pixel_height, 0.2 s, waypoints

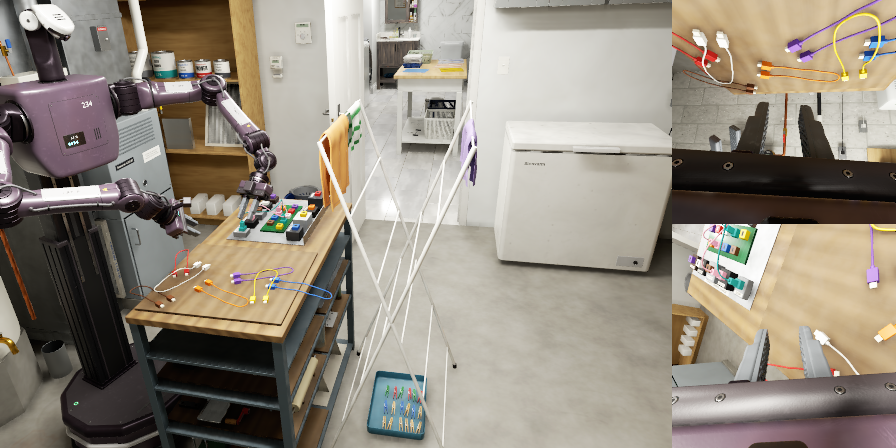R -481 662 1394, 36 68 64, 29 57 -76, 29. L -332 666 1485, -31 70 -65, 89 -2 -45, 29. Base. Camera 848, -2 43 90, 100 4 0

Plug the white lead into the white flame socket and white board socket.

R194229180513519518500 L242217175500499499500 B500500500
